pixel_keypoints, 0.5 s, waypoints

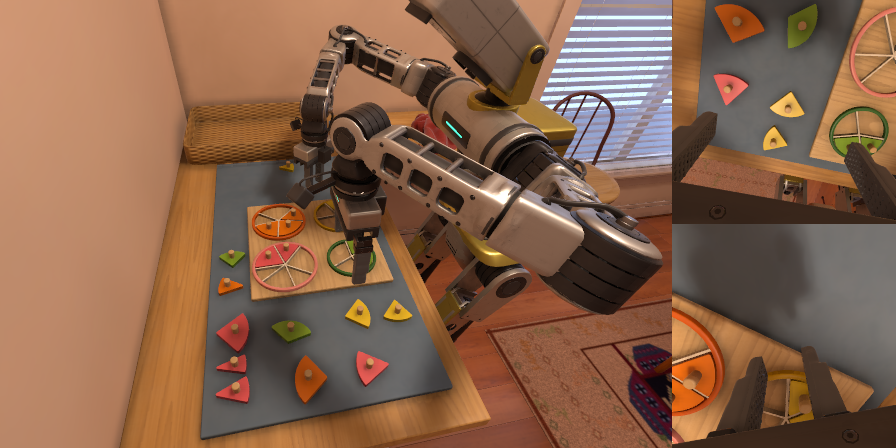R -60 -119 1003, -4 75 66, 61 -50 62, 31. L 22 41 594, -4 75 66, -22 -65 73, 110. Base. Camera 1497, 4 -75 -66

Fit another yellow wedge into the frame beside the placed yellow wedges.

R451341627446400620457390616 L518447500 B500500500
